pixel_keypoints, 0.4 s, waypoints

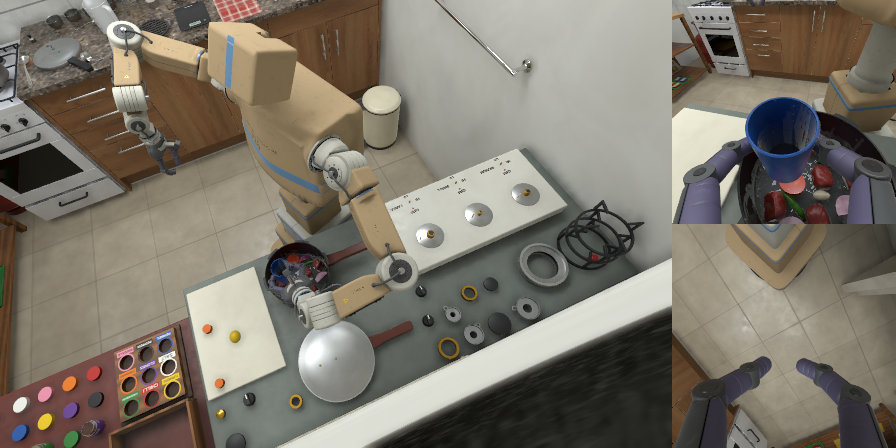R -585 -209 1247, 8 46 88, -15 88 -45, 25, tips 0 -21 146, 0 20 147. L -166 149 1072, -47 -33 82, 79 -57 23, 49, tips 0 33 146, 0 -33 146. Base. Camera 1970, -8 -46 -88

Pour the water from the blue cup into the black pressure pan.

R322380500340408498338419502t500500500i500499499 L463605492452572489438590490t500489498i500518496 B500500499
